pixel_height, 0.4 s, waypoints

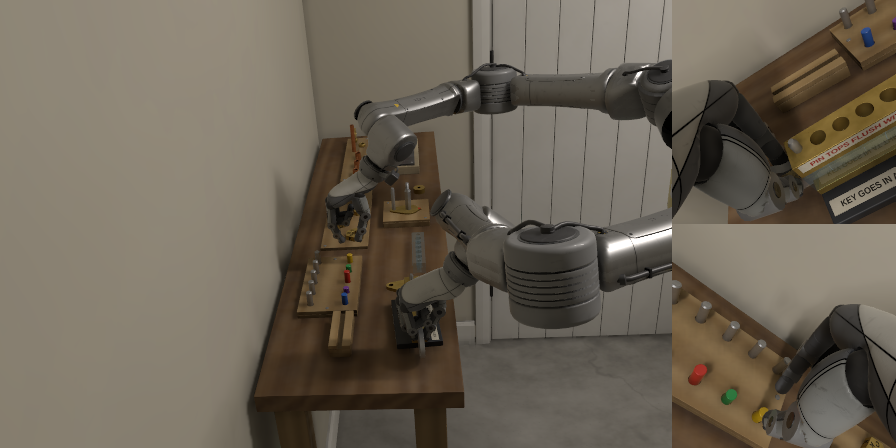R -44 727 1331, 1 100 0, -100 1 8, 8, tips 16 33 134, 17 68 135, 7 47 81, -11 44 72. L 71 767 1023, -6 100 5, 100 6 2, 0, tips 17 -40 134, 18 -58 136, 7 -49 68, -11 -46 60. Base. Camera 810, -5 46 89, 99 10 0

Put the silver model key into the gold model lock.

R346235081500500501501t499500500i499500500m500500500r500500500 L418332044500500500500t503471486i506531483m500500500r500500500 B500500500
